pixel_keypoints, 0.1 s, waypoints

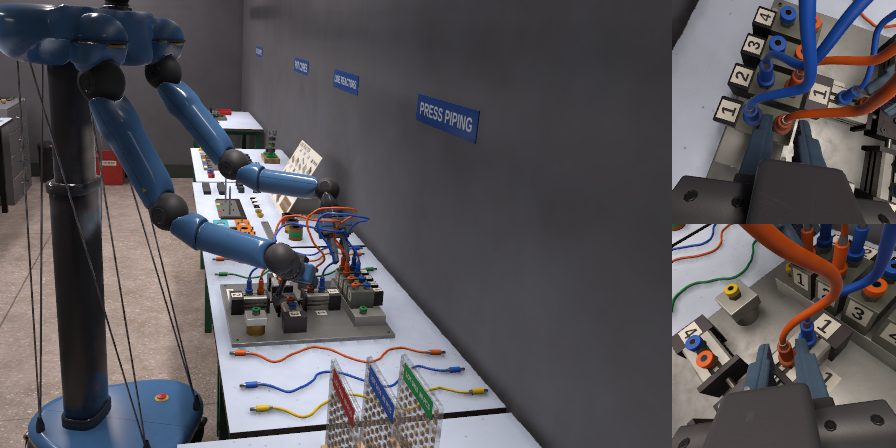R -74 159 1753, 28 33 90, 92 17 -35, 24. L 15 102 1855, 19 92 -34, -92 5 -38, 24. Base. Camera 1559, 7 -95 -29

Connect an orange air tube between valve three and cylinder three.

R454566486461580487475585487 L494482507494538507508537507 B500500500
